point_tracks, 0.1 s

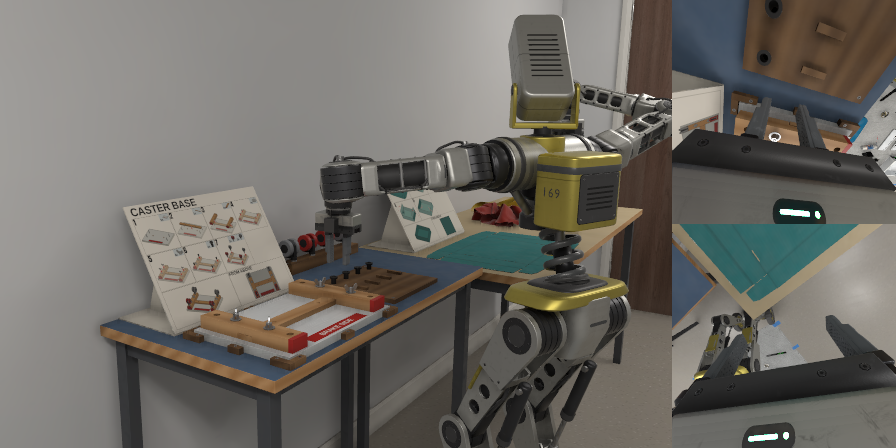R 692 -196 1975, 0 98 19, 84 -10 53, 110. L 6 90 1668, 0 98 20, 86 10 -50, 36. Base. Camera 506, 0 -98 -19
0: (565.7, 118.6, 1.952)
1: (548.6, 159.6, 1.941)
2: (576.5, 157.5, 2.010)
10: (337.2, 212.0, 1.645)
11: (346.6, 259.4, 1.654)
12: (327.9, 256.7, 1.682)
base: (0.000, 0.000, 0.000)

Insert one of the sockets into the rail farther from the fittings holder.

0: (565.7, 118.7, 1.952)
1: (548.6, 159.7, 1.941)
2: (576.5, 157.6, 2.010)
10: (334.0, 213.8, 1.685)
11: (344.4, 259.3, 1.703)
12: (323.6, 258.2, 1.714)
